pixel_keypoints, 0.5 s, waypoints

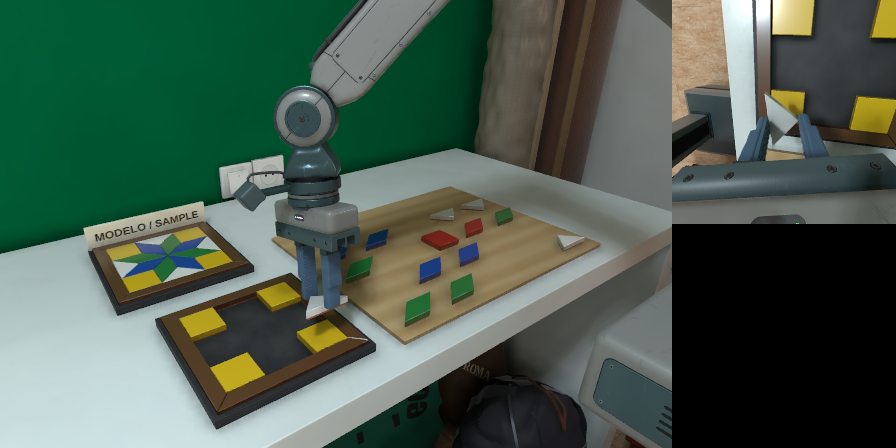R -20 90 613, 6 96 26, -67 -15 73, 34. Base. Camera 418, 0 -91 -42

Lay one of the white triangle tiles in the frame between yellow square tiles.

R445529412460673452442643451 B500500500
